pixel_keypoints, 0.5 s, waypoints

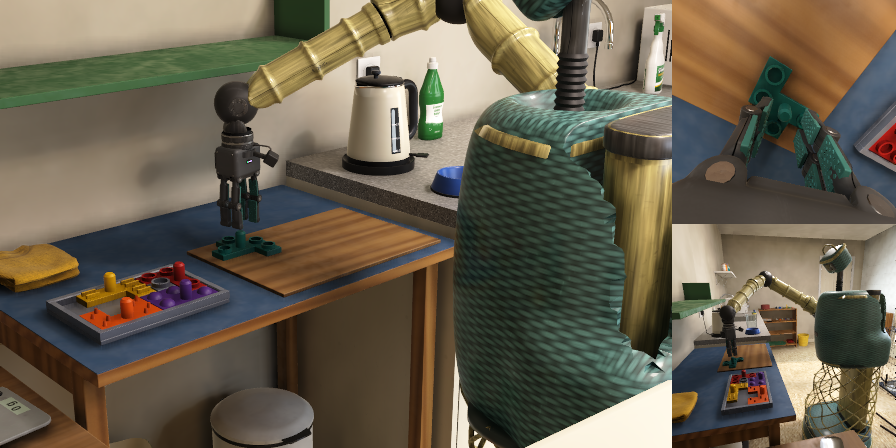R -195 -17 1981, 0 95 32, -55 27 -79, 40. Camera 709, 0 -95 -32

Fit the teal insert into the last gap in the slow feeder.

R402428506413506505394518506
